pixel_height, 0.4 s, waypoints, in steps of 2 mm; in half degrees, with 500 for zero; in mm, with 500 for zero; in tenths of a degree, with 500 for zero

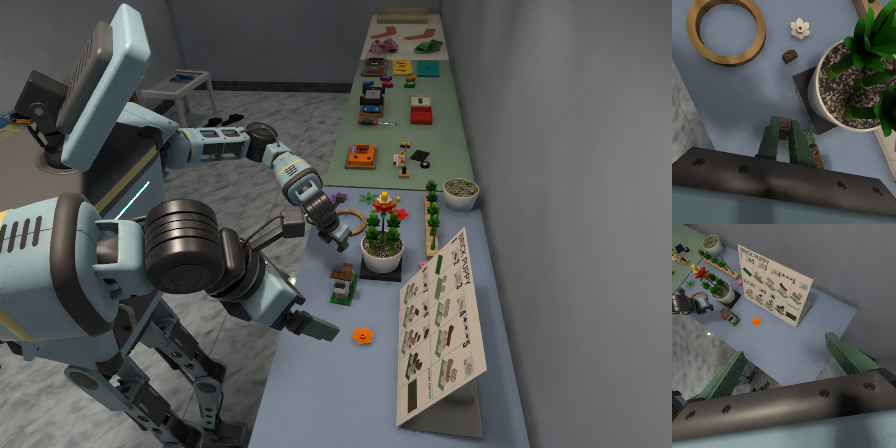R -60 437 373, 46 82 35, 60 0 -80, 110. L -11 874 982, 29 91 30, 72 0 -70, 15. Base. Camera 1753, -2 63 78, 100 3 0

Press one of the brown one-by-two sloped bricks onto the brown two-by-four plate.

R302302658 L345251456501467500485 B500500500
